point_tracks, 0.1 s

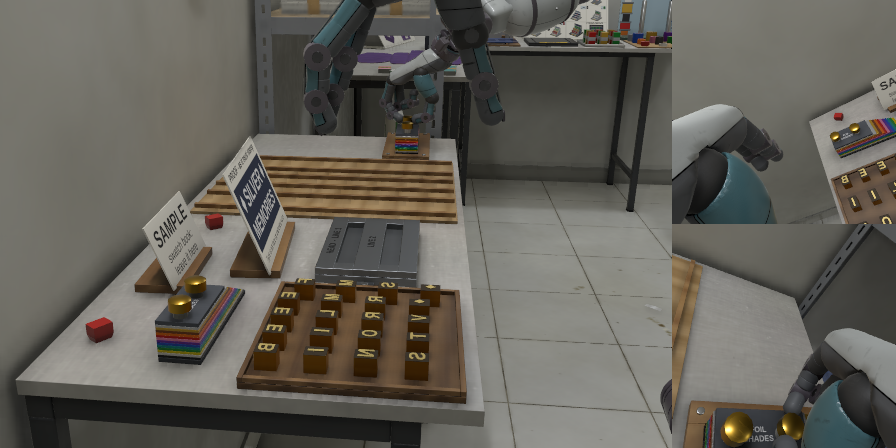R 158 -221 1659, -1 94 33, -81 -20 55, 10, tips 24 35 133, 26 78 136, 9 54 81. L 62 -100 648, 0 94 34, 100 -2 4, 119, tips 22 14 152, 30 -130 154, 6 -130 154. Base. Camera 415, 0 -94 -34
0: (408.9, 67.1, 1.619)
1: (412.7, 123.3, 1.651)
2: (400.9, 121.6, 1.668)
3: (0.024, 0.035, 0.133)
4: (0.026, 0.078, 0.136)
5: (0.009, 0.054, 0.081)
10: (411.7, -42.3, 0.607)
11: (487.8, 104.9, 0.651)
12: (326.5, 107.2, 0.645)
13: (0.022, 0.014, 0.152)
14: (0.030, -0.130, 0.154)
15: (0.006, -0.130, 0.154)
base: (0.000, 0.000, 0.000)

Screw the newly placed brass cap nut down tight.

0: (408.6, 66.9, 1.620)
1: (413.6, 122.7, 1.656)
2: (398.6, 121.6, 1.665)
3: (0.023, 0.031, 0.133)
4: (0.026, 0.081, 0.135)
10: (411.4, -41.7, 0.608)
11: (487.3, 105.5, 0.652)
12: (326.1, 107.6, 0.645)
